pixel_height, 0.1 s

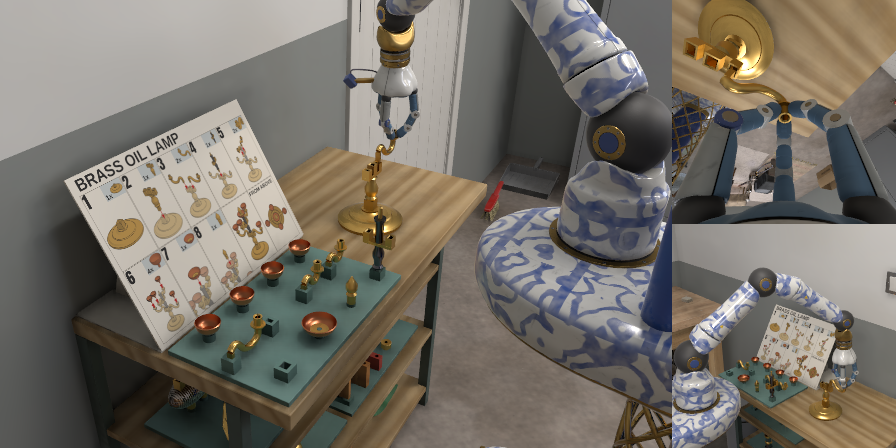R 128 539 1344, 4 100 7, 48 -8 87, 10, tips 0 -12 145, 12 7 147, -11 6 147. Base. Camera 712, 1 49 87, 100 -1 0

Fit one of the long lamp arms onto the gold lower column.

R392132168500500500490t500514492i476488483m525490483 B500500500
